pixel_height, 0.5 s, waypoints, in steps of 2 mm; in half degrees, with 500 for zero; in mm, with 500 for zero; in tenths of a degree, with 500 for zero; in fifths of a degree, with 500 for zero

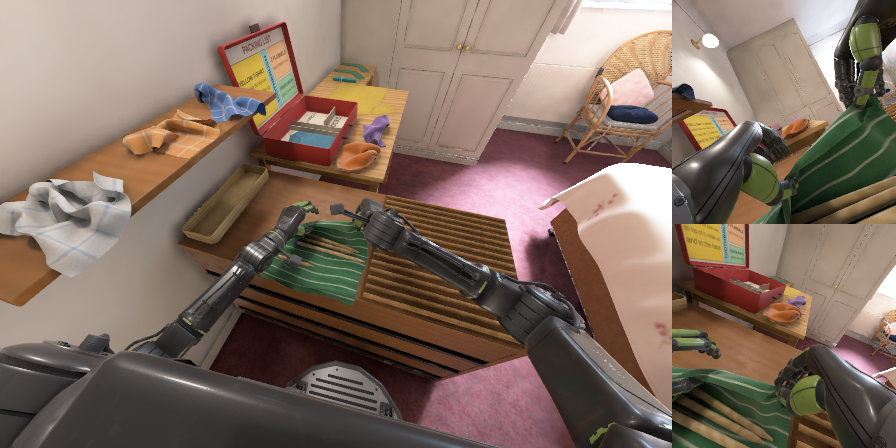R 61 508 430, -27 93 27, 30 -18 94, 0, tips 15 45 122, 22 56 125, 4 54 124, -13 52 122, -28 53 110. L -75 549 479, 47 66 58, -21 72 -66, 34, tips 15 -23 124, 21 -72 125, 4 -72 125, -13 -70 122, -28 -72 109. Base. Head 12 50. Camera 1314, 0 77 64, 100 0 0

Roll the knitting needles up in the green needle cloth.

R355222403t502512494i499489496m501499499r500500500l500500500 L307218383499499501492t500493500i500504500m500503500r500504500l500505500 B500500500 E499500
